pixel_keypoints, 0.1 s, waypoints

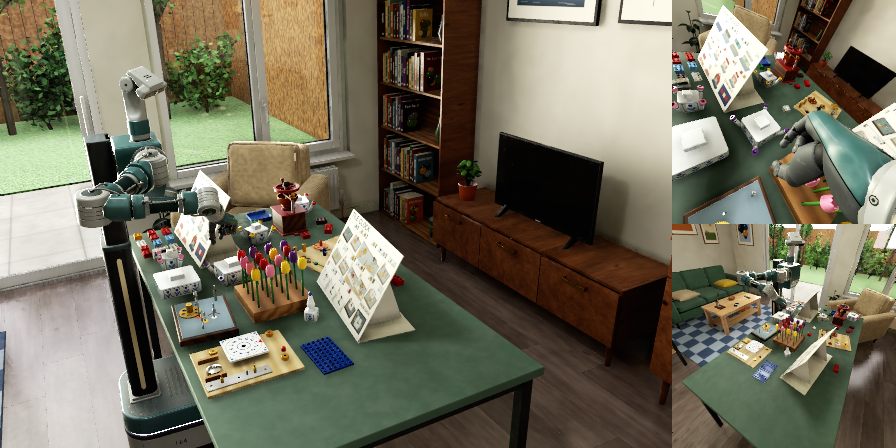R -394 48 1984, -22 83 52, 44 -39 81, 12, tips 15 28 124, 15 66 125, 6 43 74, -10 40 66, -22 39 60. Base. Camera 1787, -4 -92 -38

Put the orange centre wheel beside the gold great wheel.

R398468519390515521400508522t500499500i500501500m500500500r500500500l500500500 B499500500
